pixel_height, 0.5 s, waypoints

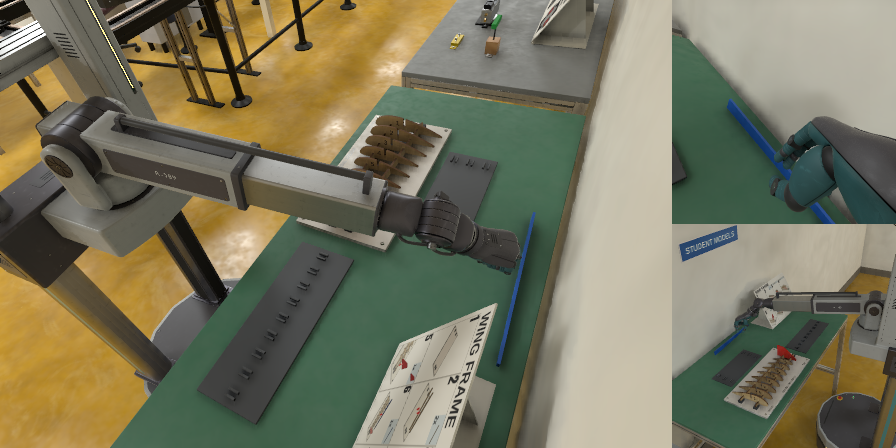R 248 727 526, 12 98 18, 99 -11 -6, 17, tips 15 32 121, 24 63 123, 6 63 123, -8 32 78, -18 32 70. Base. Camera 794, -9 74 67, 99 12 0

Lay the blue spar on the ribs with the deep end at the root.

R524266039525542508501t500500500i500501500m500500500r500500499l501500500 B500500500
